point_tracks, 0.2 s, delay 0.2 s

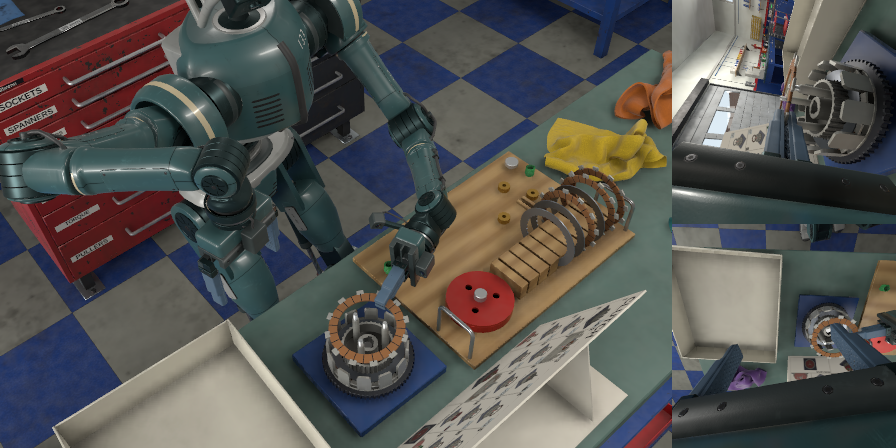R -132 67 1086, 6 66 75, 59 -63 51, 110. L 81 131 1266, -50 75 -44, 13 57 81, 2. Base. Camera 2032, -6 -66 -74
0: (232.4, 213.4, 0.997)
1: (216.3, 297.8, 1.053)
2: (273.2, 239.9, 1.119)
10: (413.2, 246.0, 1.319)
11: (382.4, 301.9, 1.275)
12: (381.4, 295.7, 1.257)
base: (0.000, 0.000, 0.000)

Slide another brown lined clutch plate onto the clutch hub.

10: (412.8, 260.4, 1.351)
11: (382.9, 316.8, 1.311)
12: (381.5, 308.3, 1.285)
